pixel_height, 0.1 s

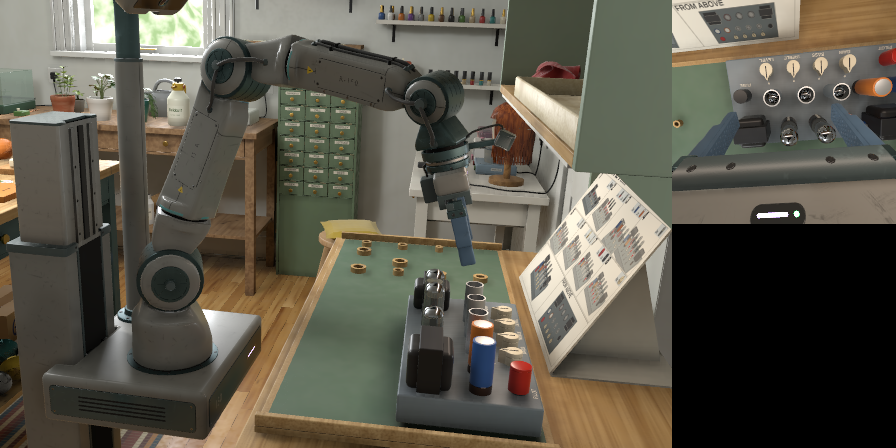R 206 312 1001, 28 96 -4, -15 0 -99, 110. Base. Camera 496, 1 28 96, 100 -4 0

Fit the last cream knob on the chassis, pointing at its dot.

R438224215501500505501 B500500500
